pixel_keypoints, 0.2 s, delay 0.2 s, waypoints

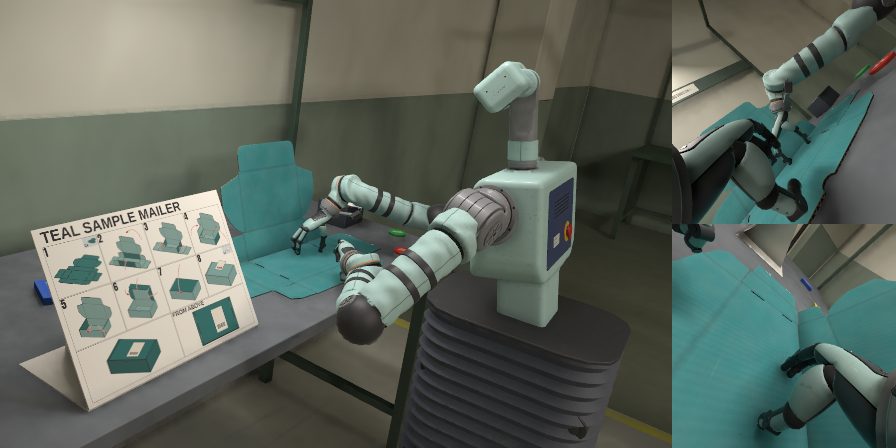R -74 73 1778, -15 94 32, -88 3 -48, 59, tips 10 4 104, 17 76 105, 3 75 105. L 8 105 1630, -32 48 82, 16 88 -45, 30, tips 12 -11 91, 13 -69 91, 5 -37 62. Base. Camera 1441, 14 -94 -32

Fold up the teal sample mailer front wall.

R479485504484544502462545505t502501501i501498500m501499501 L518525504505573500502552500t500500500i500500500m500500500 B500500500
